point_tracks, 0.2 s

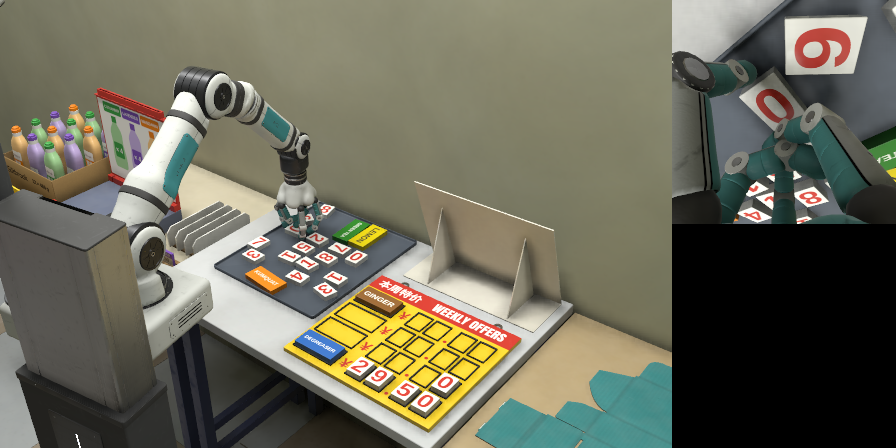R -99 14 2195, 4 85 52, 77 31 -56, 52, tips 0 -49 146, -14 4 118, 16 21 146, -15 22 147, 20 7 91. Base. Camera 1173, -4 -85 -52
0: (295.4, 189.2, 2.132)
1: (288.3, 224.2, 2.215)
2: (308.3, 232.6, 2.174)
3: (0.000, -0.049, 0.146)
4: (-0.014, 0.004, 0.118)
5: (0.016, 0.021, 0.146)
6: (-0.015, 0.022, 0.147)
7: (0.020, 0.007, 0.091)
base: (0.000, 0.000, 0.000)

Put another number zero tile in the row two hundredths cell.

0: (295.4, 189.2, 2.132)
1: (289.8, 224.8, 2.212)
2: (306.7, 231.9, 2.177)
3: (0.000, -0.045, 0.146)
4: (-0.017, 0.006, 0.113)
5: (0.012, 0.016, 0.146)
6: (-0.011, 0.017, 0.147)
7: (0.020, 0.007, 0.093)
